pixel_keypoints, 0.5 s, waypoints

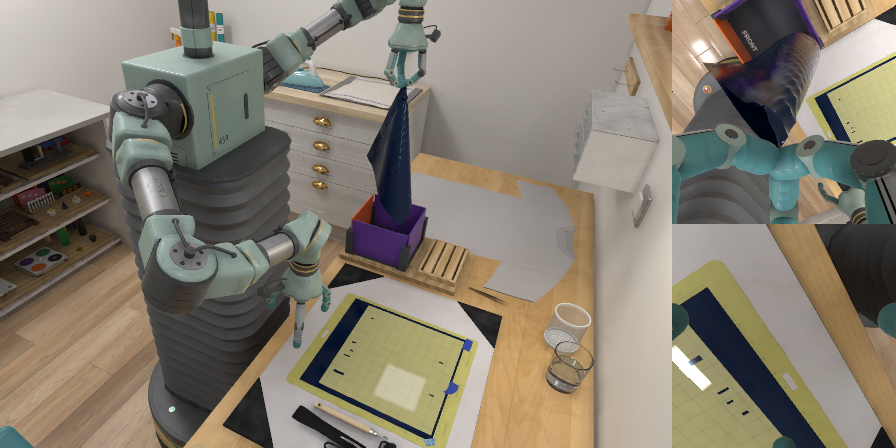R -86 209 1019, -13 80 58, -4 -59 80, 125, tips 0 -71 147, 61 35 147, -61 35 146. L 168 -344 1134, -3 86 51, 90 25 -36, 0, tips 0 -2 132, 10 -6 129, -9 -5 133. Base. Camera 1616, 5 -83 -56

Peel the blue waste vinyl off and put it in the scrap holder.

R466579500461677497462601502t500500500i500500500m500500500 L569211542568285543558282545t500486486i486508488m523513479 B500500500
